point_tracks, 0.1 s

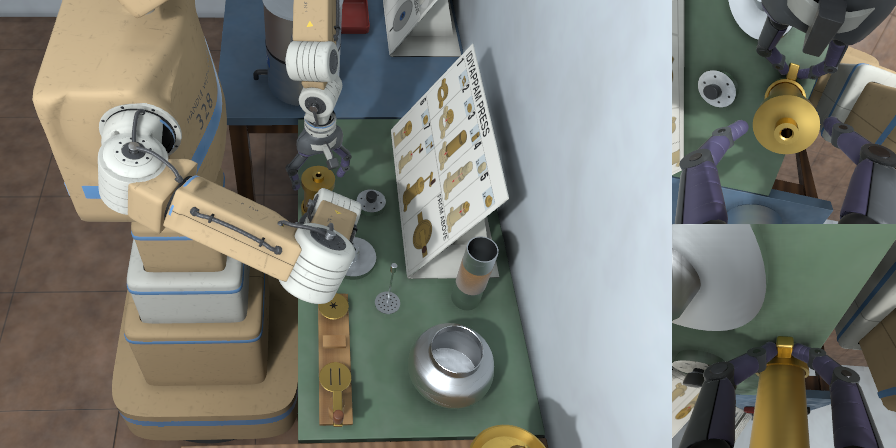R -35 6 1491, -7 9 99, -99 7 -8, 13, tips 0 -15 146, 0 15 146. L -35 -96 1442, -3 59 80, -93 28 -24, 81, tips 0 51 146, 0 -47 147. Base. Camera 1219, 3 -59 -80
0: (321.7, 220.6, 1.372)
1: (326.4, 225.3, 1.493)
2: (310.9, 226.3, 1.490)
3: (0.000, -0.015, 0.146)
4: (0.000, 0.015, 0.146)
10: (319.0, 136.4, 1.346)
11: (295.3, 183.1, 1.430)
12: (340.9, 170.1, 1.455)
13: (0.000, 0.051, 0.146)
14: (0.000, -0.047, 0.147)
base: (0.000, 0.000, 0.000)

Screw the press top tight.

0: (321.7, 220.6, 1.372)
1: (323.3, 225.5, 1.492)
2: (313.9, 226.1, 1.491)
3: (0.000, -0.008, 0.143)
4: (0.000, 0.004, 0.142)
10: (318.7, 135.8, 1.347)
11: (300.8, 189.4, 1.421)
12: (334.7, 163.0, 1.466)
13: (0.000, 0.049, 0.146)
14: (0.000, -0.048, 0.147)
